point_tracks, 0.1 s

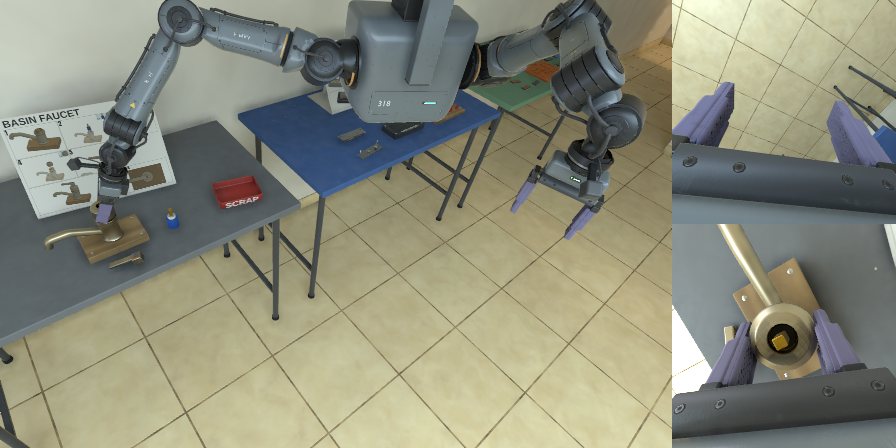R -659 -39 1154, -49 71 51, -35 -70 63, 57. L 391 -12 772, -19 70 69, -84 -48 25, 94. Base. Camera 993, 11 -69 -71
0: (110.1, 176.7, 1.092)
1: (101.3, 218.6, 1.130)
2: (101.5, 200.1, 1.178)
10: (580.6, 165.9, 0.690)
11: (513.5, 202.5, 0.787)
12: (572.1, 231.1, 0.758)
base: (0.000, 0.000, 0.000)

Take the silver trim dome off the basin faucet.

0: (107.8, 169.1, 1.073)
1: (99.0, 210.8, 1.114)
2: (99.2, 194.7, 1.156)
